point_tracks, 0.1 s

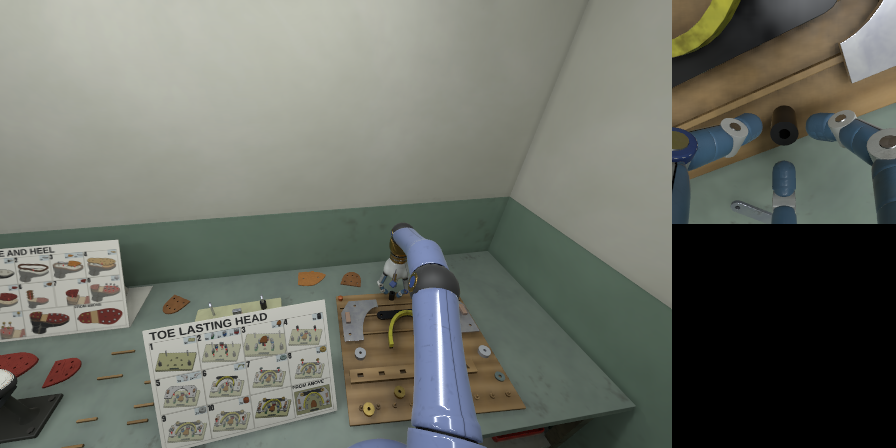R 209 241 990, -1 83 55, -65 -42 63, 36, tips 0 -26 147, 23 13 147, -23 13 147. Base. Camera 808, 0 -83 -56
0: (396.4, 264.2, 0.923)
1: (398.2, 293.3, 0.972)
2: (386.2, 284.4, 1.008)
3: (0.000, -0.026, 0.147)
4: (0.023, 0.013, 0.147)
5: (-0.023, 0.013, 0.147)
base: (0.000, 0.000, 0.000)

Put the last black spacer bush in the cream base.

0: (395.6, 268.4, 0.936)
1: (397.4, 296.9, 0.984)
2: (385.5, 287.9, 1.020)
